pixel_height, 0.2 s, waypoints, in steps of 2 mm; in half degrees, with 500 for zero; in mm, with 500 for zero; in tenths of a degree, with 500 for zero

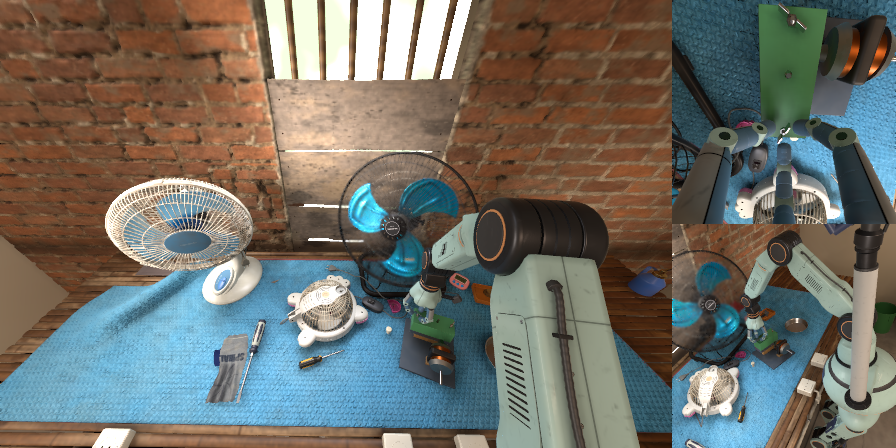R 285 713 433, 0 100 -1, -73 -1 -68, 24, tips 0 -20 147, 18 10 147, -18 10 147. Base. Camera 1569, 0 60 80, 100 0 0

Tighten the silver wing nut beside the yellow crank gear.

R417312428500504500488t500505499i495497498m506496498
